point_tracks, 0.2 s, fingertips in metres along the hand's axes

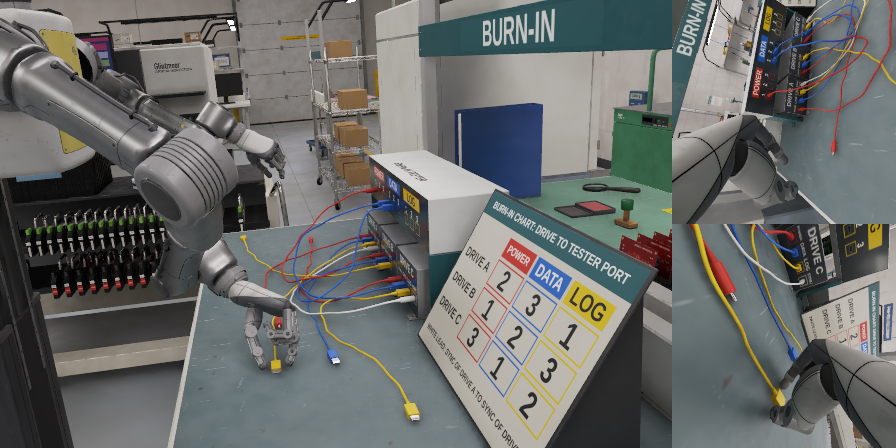R -106 240 1032, 15 93 -33, 99 -11 11, 15, tips 15 28 134, 16 72 136, 7 47 80, -11 44 71. L -178 -143 1683, 33 63 70, -88 -7 48, 15, tips 15 -29 135, 16 -73 136, 7 -47 80, -11 -44 71. Base. Camera 523, -7 -96 -28
0: (267.9, 292.5, 1.071)
1: (265.2, 359.6, 1.030)
2: (285.1, 356.8, 1.034)
3 thumb: (0.015, 0.028, 0.134)
4 index: (0.016, 0.072, 0.136)
5 middle: (0.007, 0.047, 0.080)
6 ring: (-0.011, 0.044, 0.071)
10: (255.7, 143.5, 1.598)
11: (268.6, 173.3, 1.691)
12: (278.6, 173.6, 1.675)
13 thumb: (0.015, -0.029, 0.135)
14 index: (0.016, -0.073, 0.136)
15 middle: (0.007, -0.047, 0.080)
16 ring: (-0.011, -0.044, 0.071)
base: (0.000, 0.000, 0.000)

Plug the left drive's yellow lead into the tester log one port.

0: (268.0, 293.0, 1.072)
1: (269.5, 359.6, 1.031)
2: (280.8, 358.0, 1.033)
3 thumb: (0.016, 0.034, 0.134)
4 index: (0.016, 0.067, 0.136)
10: (255.9, 143.5, 1.598)
11: (268.8, 173.3, 1.691)
12: (278.7, 173.7, 1.675)
16 ring: (-0.011, -0.044, 0.070)
